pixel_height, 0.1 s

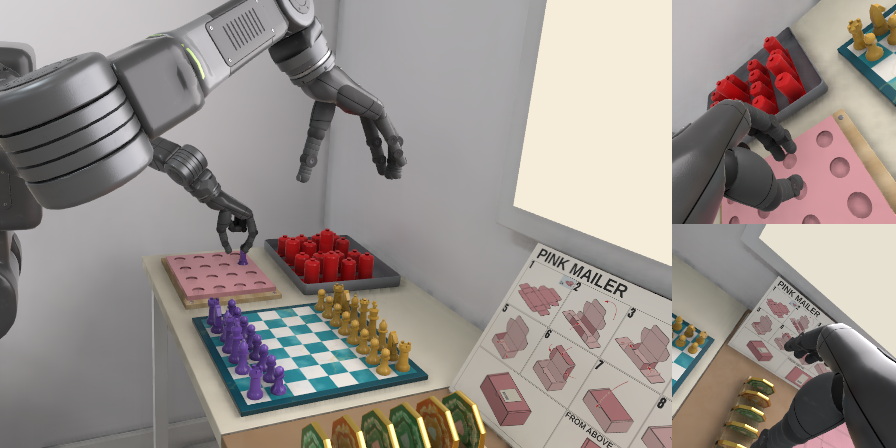R 24 153 771, 4 100 2, 91 -5 42, 96, tips 15 -12 123, 21 106 124, 4 106 125, -13 107 122, -28 104 102. L -196 459 1313, 4 100 2, -90 4 -43, 22, tips 15 -28 125, 24 -65 126, 7 -65 126, -9 -40 66, -21 -39 59. Base. Camera 565, 2 28 96, 100 -7 0

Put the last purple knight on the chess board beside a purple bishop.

R345169412t500500500 L239240103500500500501t500500500i500500500m500500500r500501500l499499500 B500500500
